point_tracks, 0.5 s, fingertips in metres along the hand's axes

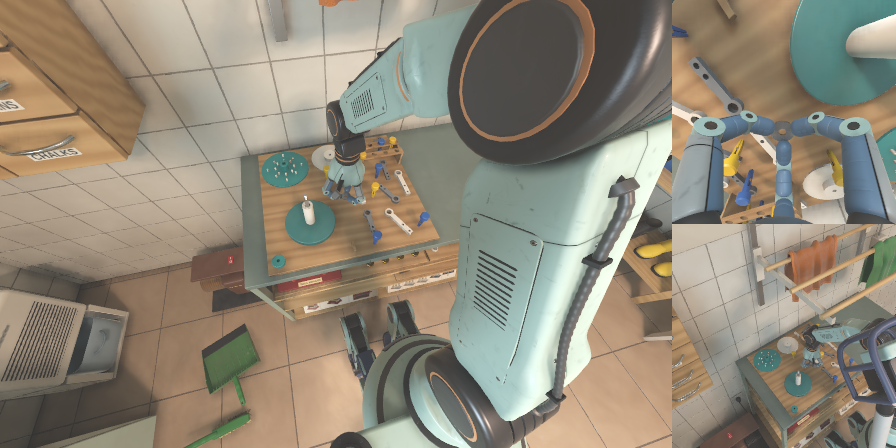R 27 -82 659, 0 51 86, -68 -63 38, 21, tips 0 -20 133, 15 8 133, -16 9 133. Base. Camera 596, 0 -50 -87
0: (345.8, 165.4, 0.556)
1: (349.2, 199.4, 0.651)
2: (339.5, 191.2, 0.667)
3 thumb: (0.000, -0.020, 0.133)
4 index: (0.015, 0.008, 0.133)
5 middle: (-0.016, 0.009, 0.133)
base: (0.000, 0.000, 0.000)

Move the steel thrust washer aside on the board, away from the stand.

0: (340.0, 155.8, 0.632)
1: (342.2, 185.9, 0.731)
2: (336.7, 181.4, 0.741)
3 thumb: (0.000, -0.016, 0.131)
4 index: (0.010, 0.006, 0.130)
5 middle: (-0.011, 0.006, 0.130)
